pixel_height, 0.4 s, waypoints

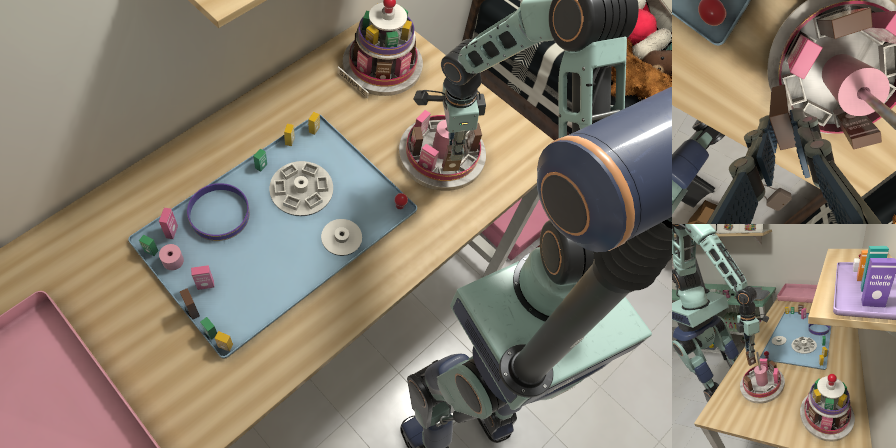R 296 1221 886, 12 99 0, -7 1 100, 18. Base. Camera 1374, 2 87 49, 100 -2 0

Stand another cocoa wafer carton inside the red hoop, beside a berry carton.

R454149122501497500499
